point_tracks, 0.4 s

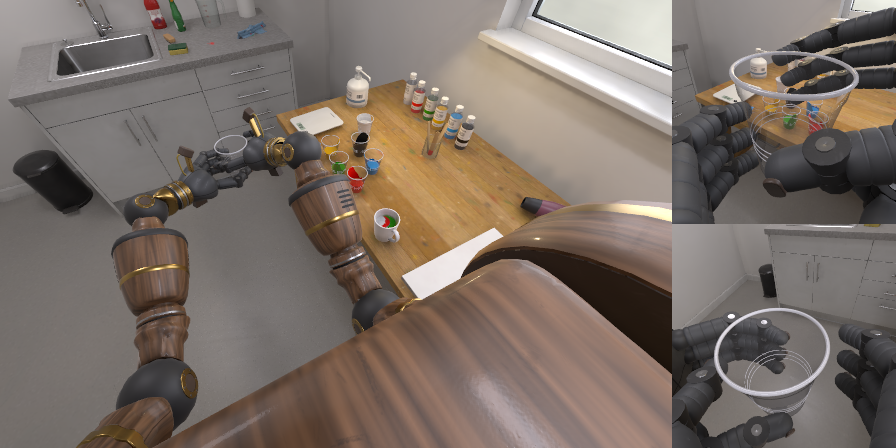R -242 -173 723, -75 -14 64, 56 -64 52, 92, tips 0 -57 145, 23 52 147, 0 52 147, -23 52 147. L -256 -148 744, 52 -53 67, 84 43 -32, 52, tips 0 39 145, 23 -35 146, 0 -31 146, -23 -27 146. Camera 850, 0 -61 -79
0: (265.9, 151.5, 0.646)
1: (218.9, 164.5, 0.694)
2: (252.6, 141.1, 0.752)
3: (0.000, -0.057, 0.145)
4: (0.023, 0.052, 0.147)
5: (0.000, 0.052, 0.147)
6: (-0.023, 0.052, 0.147)
10: (193.5, 185.7, 0.664)
11: (244.2, 169.8, 0.732)
12: (223.2, 159.4, 0.756)
13: (0.000, 0.039, 0.145)
14: (0.023, -0.035, 0.146)
15: (0.000, -0.031, 0.146)
16: (-0.023, -0.027, 0.146)

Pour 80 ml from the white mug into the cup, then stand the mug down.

0: (268.2, 151.4, 0.640)
1: (221.0, 164.3, 0.689)
2: (254.2, 141.1, 0.746)
3: (0.000, -0.055, 0.146)
4: (0.023, 0.053, 0.147)
5: (0.000, 0.053, 0.147)
6: (-0.023, 0.053, 0.146)
10: (193.5, 185.7, 0.664)
11: (242.1, 168.7, 0.735)
12: (225.3, 160.4, 0.753)
13: (0.000, 0.035, 0.145)
14: (0.023, -0.033, 0.146)
15: (0.000, -0.028, 0.146)
16: (-0.023, -0.025, 0.146)
